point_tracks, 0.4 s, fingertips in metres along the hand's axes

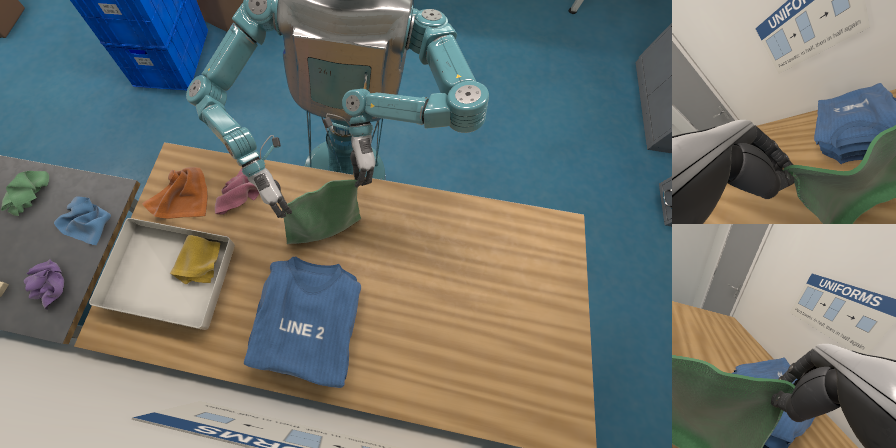R -145 -42 1047, 35 53 77, 29 72 -63, 0, tips 17 45 122, 22 55 125, 3 50 123. L 62 -128 1069, -14 60 79, -43 -75 50, 0, tips 12 -45 122, 19 -57 126, 4 -49 123. Base. Camera 1982, -1 -37 -93
0: (264.5, 182.7, 0.955)
1: (284.4, 206.0, 1.054)
2: (285.8, 210.8, 1.041)
3 thumb: (0.017, 0.045, 0.122)
4 index: (0.022, 0.055, 0.125)
5 middle: (0.003, 0.050, 0.123)
10: (364.4, 148.7, 0.975)
11: (354.5, 177.4, 1.074)
12: (357.6, 182.0, 1.064)
13 thumb: (0.012, -0.045, 0.122)
14 index: (0.019, -0.057, 0.126)
15 middle: (0.004, -0.049, 0.123)
base: (0.000, 0.000, 0.000)

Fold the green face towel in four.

0: (262.0, 176.0, 0.993)
1: (281.1, 197.7, 1.094)
2: (282.6, 202.3, 1.083)
3 thumb: (0.021, 0.078, 0.102)
4 index: (0.019, 0.028, 0.111)
5 middle: (0.005, 0.042, 0.118)
10: (359.2, 146.0, 1.011)
11: (348.5, 170.8, 1.115)
12: (351.2, 175.8, 1.107)
13 thumb: (0.018, -0.065, 0.113)
14 index: (0.019, -0.038, 0.118)
15 middle: (0.005, -0.047, 0.121)
